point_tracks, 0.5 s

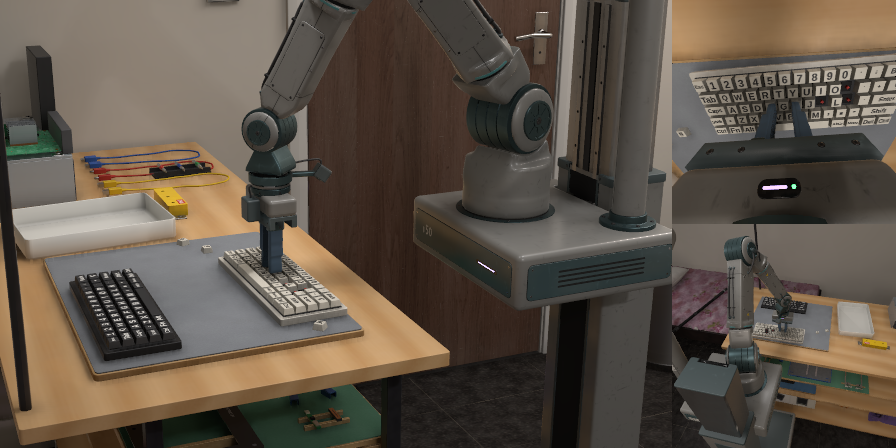R -105 62 1739, -1 95 31, 41 28 -87, 22. Base. Camera 646, 0 -95 -31
0: (269.5, 190.2, 1.702)
1: (266.0, 257.0, 1.757)
2: (275.2, 265.0, 1.721)
base: (0.000, 0.000, 0.000)

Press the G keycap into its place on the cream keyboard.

0: (270.9, 186.5, 1.701)
1: (267.3, 253.4, 1.756)
2: (276.5, 261.4, 1.720)
